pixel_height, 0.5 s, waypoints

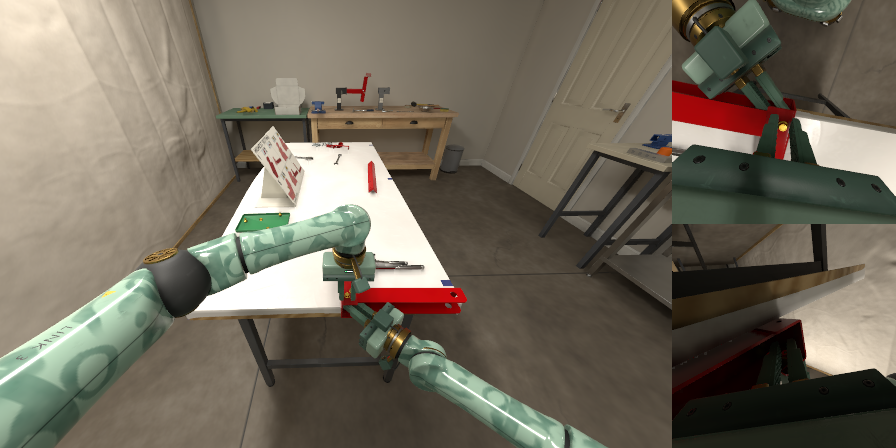R 35 494 349, -73 -1 69, -69 2 -73, 10. L 28 455 349, 0 100 0, -100 0 1, 17. Base. Head 0 35. Camera 530, 0 57 82, 100 0 0

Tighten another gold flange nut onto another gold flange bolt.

R349303037500502500490 L348293075500445500483 B500500500
